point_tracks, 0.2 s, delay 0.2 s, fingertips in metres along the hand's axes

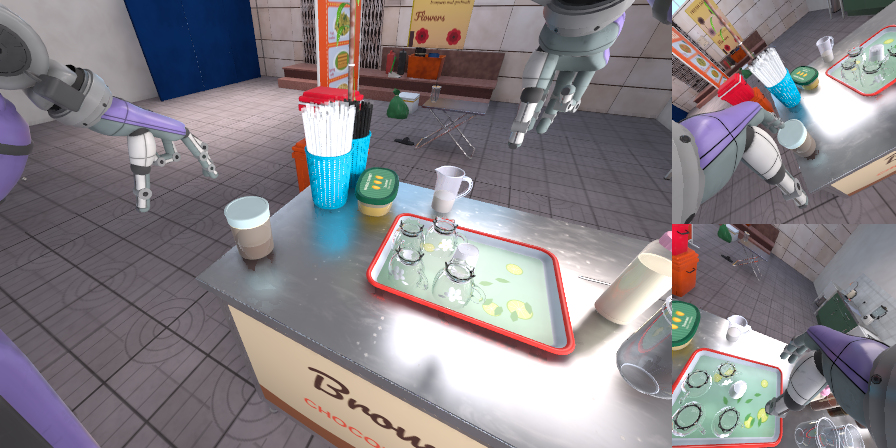R 263 -130 374, 0 79 61, 71 -43 56, 70, tips 15 5 125, 24 88 126, 6 90 125, -10 40 66. L -244 -60 425, 0 79 61, -48 54 -70, 96, tips 15 12 123, 23 -106 124, 6 -106 125, -10 -40 67. Camera 454, 0 -79 -61
0: (573.2, 19.1, 0.301)
1: (515.4, 136.7, 0.349)
2: (536.6, 121.1, 0.399)
3 thumb: (0.015, 0.005, 0.125)
4 index: (0.024, 0.088, 0.126)
5 middle: (0.006, 0.090, 0.125)
6 ring: (-0.010, 0.040, 0.066)
10: (145.5, 102.8, 0.351)
11: (142.2, 202.7, 0.384)
12: (208.1, 169.6, 0.465)
13 thumb: (0.015, 0.012, 0.123)
14 index: (0.023, -0.106, 0.124)
15 middle: (0.006, -0.106, 0.125)
16 ring: (-0.010, -0.040, 0.067)

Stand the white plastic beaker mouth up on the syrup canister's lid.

0: (535.6, 90.8, 0.372)
1: (485.6, 177.3, 0.428)
2: (518.4, 164.4, 0.464)
4 index: (0.024, 0.089, 0.126)
5 middle: (0.006, 0.087, 0.125)
10: (145.5, 103.0, 0.351)
11: (142.2, 202.8, 0.384)
12: (208.1, 169.7, 0.465)
15 middle: (0.005, -0.106, 0.125)
16 ring: (-0.010, -0.040, 0.066)
